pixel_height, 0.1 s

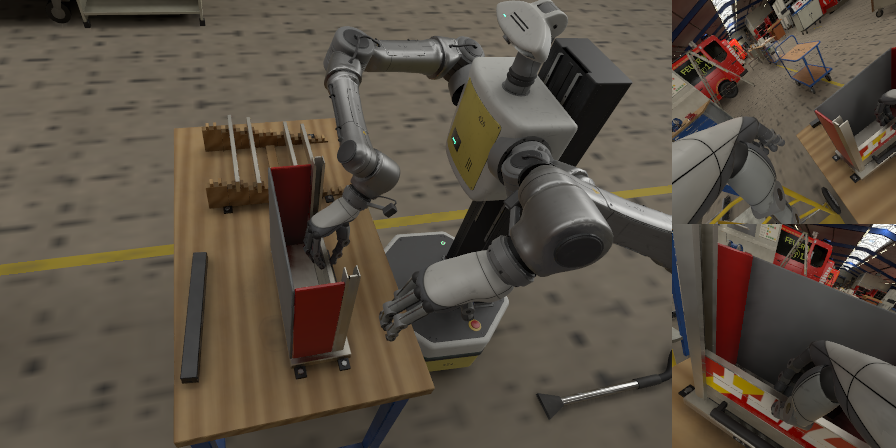R 55 818 590, 3 96 -26, -95 -6 -31, 12, tips 16 37 134, 25 65 135, 7 64 136, -12 62 132. L 188 567 322, 0 100 0, 99 0 16, 104, tips 9 10 133, 25 -112 135, 6 -113 135, -11 -113 131. Base. Camera 970, 7 76 65, 100 -9 0

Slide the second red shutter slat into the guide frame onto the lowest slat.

R333247178501500499513t499492500i500508500m500509500r500509500 L427312403
